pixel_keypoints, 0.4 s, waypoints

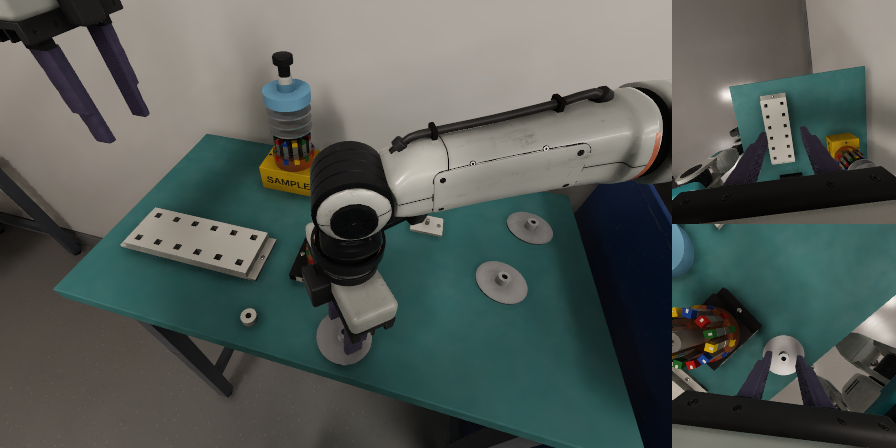R 12 146 441, 1 66 75, 40 69 -61, 43. L -302 -147 440, 0 66 75, 27 -72 64, 60. Base. Head 5 49. Camera 461, 0 -66 -75

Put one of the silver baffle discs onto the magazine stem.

R509597537499631529516690532 L231197500304323500264366499 B500500500
